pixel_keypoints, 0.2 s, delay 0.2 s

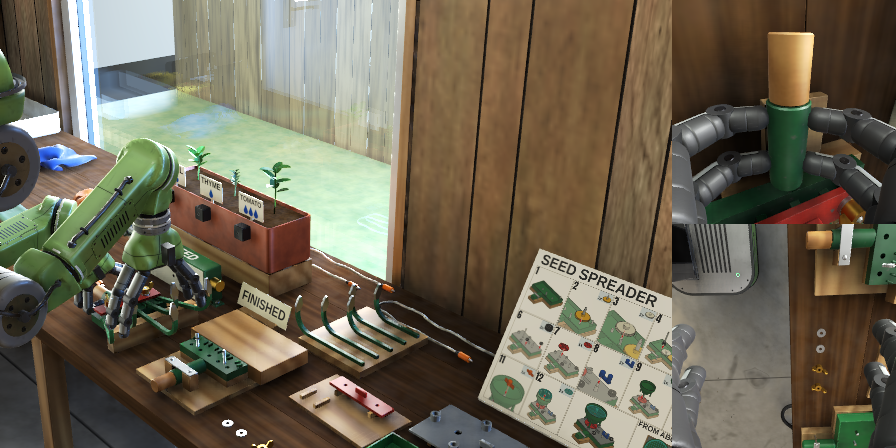R -293 141 1524, -2 91 42, 73 -27 63, 126, tips 18 -74 147, 18 74 147, -18 74 147, -18 -74 147. L -474 171 1982, 30 73 62, 69 -61 39, 23, tips 18 22 130, 18 -17 130, -18 -16 131, -18 21 131. Base. Camera 1798, 2 -92 -40

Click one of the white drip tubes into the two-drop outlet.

R317529500 L251559499283612497272624500t500478486i500533474m500532473r500465474
